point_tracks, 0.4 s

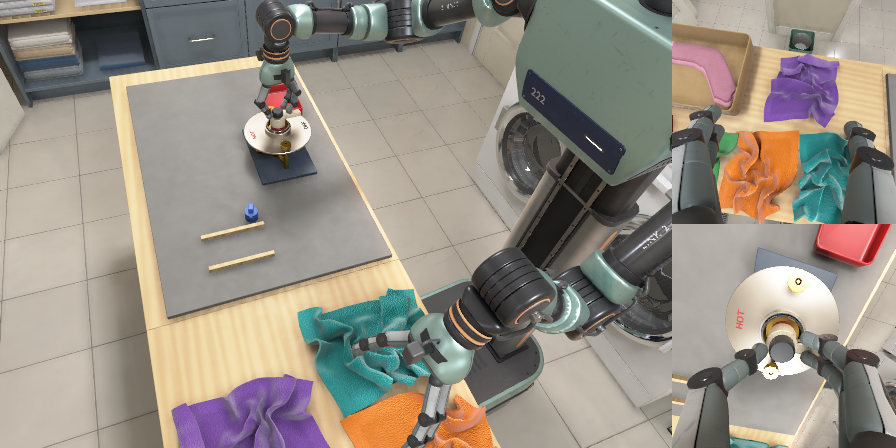R -146 -289 1212, -7 62 78, 77 -46 44, 34, tips 0 -26 145, 12 25 146, -12 25 147. L 69 234 659, -58 69 44, -45 -72 54, 126, tips 0 75 145, 12 -74 147, -12 -74 147. Base. Camera 933, 7 -62 -78
0: (275.7, 67.0, 1.119)
1: (268.0, 112.5, 1.200)
2: (285.7, 104.8, 1.224)
3: (0.000, -0.026, 0.145)
4: (0.012, 0.025, 0.146)
5: (-0.012, 0.025, 0.147)
10: (444.5, 342.9, 0.606)
11: (360.2, 347.7, 0.699)
12: (413.8, 444.6, 0.620)
13: (0.000, 0.075, 0.145)
14: (0.012, -0.074, 0.147)
15: (-0.012, -0.074, 0.147)
base: (0.000, 0.000, 0.000)

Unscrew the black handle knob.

0: (275.4, 67.0, 1.118)
1: (268.3, 111.9, 1.201)
2: (285.1, 105.3, 1.222)
3: (0.000, -0.022, 0.145)
4: (0.012, 0.021, 0.146)
5: (-0.012, 0.021, 0.147)
10: (444.4, 342.9, 0.606)
11: (360.1, 347.8, 0.699)
12: (413.6, 444.7, 0.620)
